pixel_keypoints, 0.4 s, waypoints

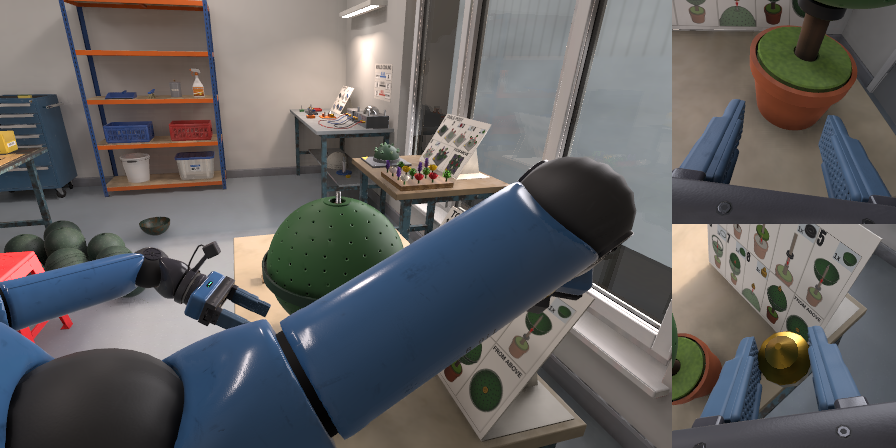R 219 76 474, 24 39 89, 94 15 -31, 38. L -149 180 734, 89 44 5, -13 36 -92, 60. Base. Camera 595, 1 -92 -39

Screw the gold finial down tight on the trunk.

R697544477654583480697595486 L360598491411659490424621491 B498499500
